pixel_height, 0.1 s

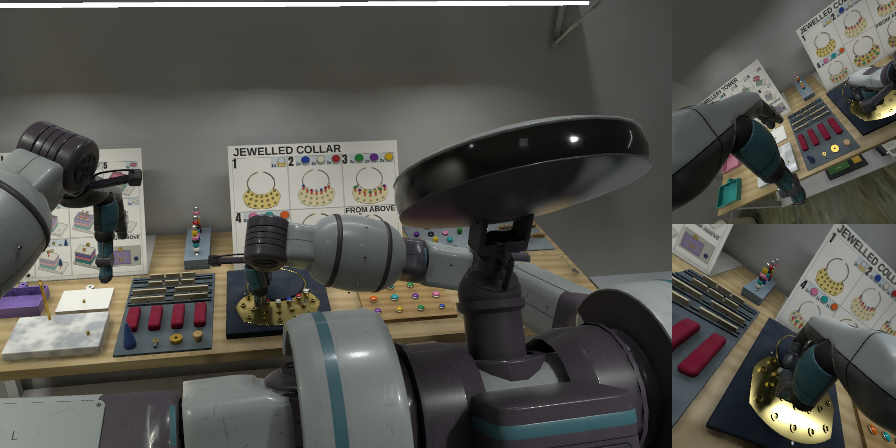R -151 764 1081, -1 100 7, -11 -7 99, 0, tips 24 44 133, 27 70 135, 9 55 79. L -381 544 902, 0 100 0, 18 0 -98, 119, tips 21 14 152, 30 -130 154, 6 -130 154. Base. Camera 795, 1 47 88, 100 -2 0

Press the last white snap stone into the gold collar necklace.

R268290047500490501501t500497500i499504500m500499504 L110250252 B500500500
